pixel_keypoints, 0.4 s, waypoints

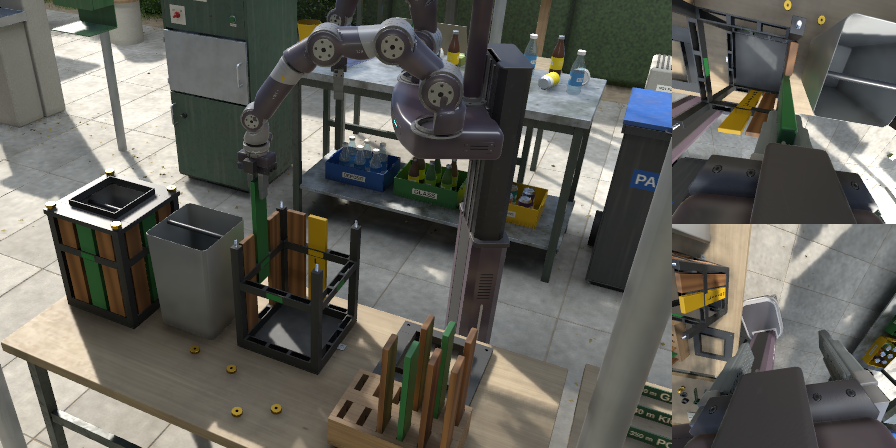R 7 -426 2080, -2 86 51, -1 -51 86, 94. L -215 -88 1818, -2 86 51, -90 -24 37, 20. Base. Camera 1323, 2 -86 -51

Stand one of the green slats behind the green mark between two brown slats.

R502243500 L422444530421498527426501531 B500500500
